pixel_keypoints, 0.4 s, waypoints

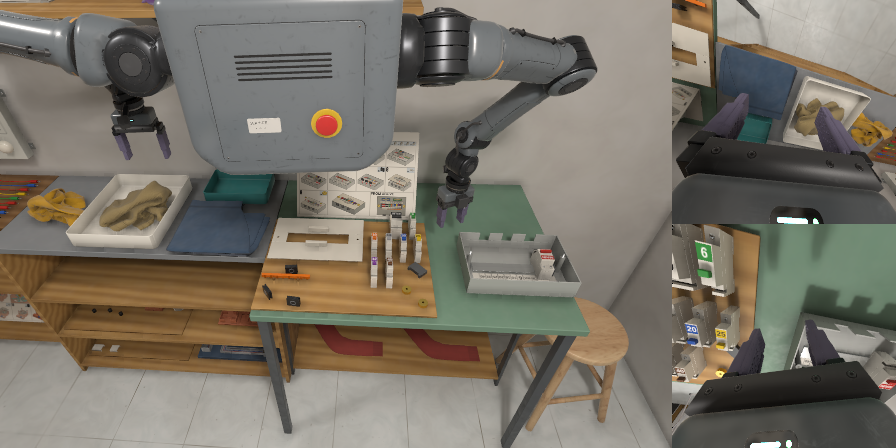R 355 -13 1267, 3 77 64, 95 -22 22, 58. L -508 -190 1101, 2 77 64, -100 3 0, 94. Base. Camera 926, -3 -77 -64

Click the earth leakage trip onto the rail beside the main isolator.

R588435525578491512589472535 L297331500291394500333392500 B500500500
